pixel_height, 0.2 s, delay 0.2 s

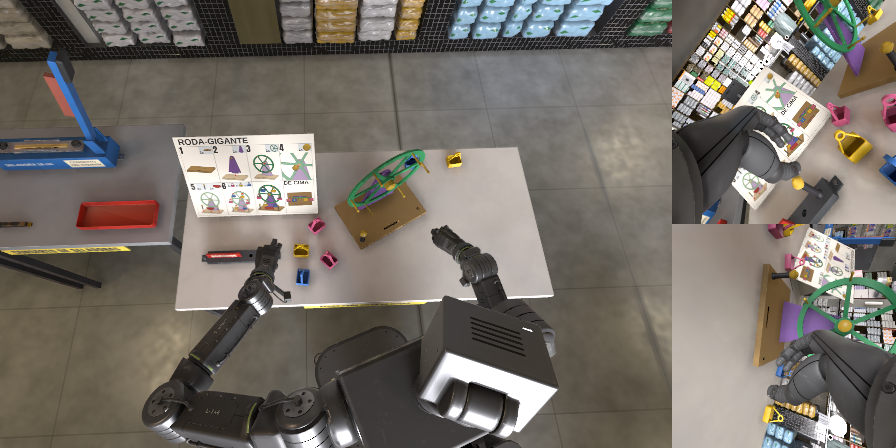R 354 1097 381, 31 73 61, -91 4 42, 27, tips 12 20 105, 20 58 105, 6 59 105, -8 34 55, -18 32 50. L -174 1065 309, -5 93 37, -19 36 -91, 28, tips 13 -19 104, 20 -59 105, 5 -60 105, -8 -34 55, -18 -32 50. Base. Camera 1228, 1 93 36, 100 -1 0

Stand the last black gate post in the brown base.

R443235133500500499501t500500500l500500500 L273254162500500500499t500500500i500500500r500500500l499500500 B528574501
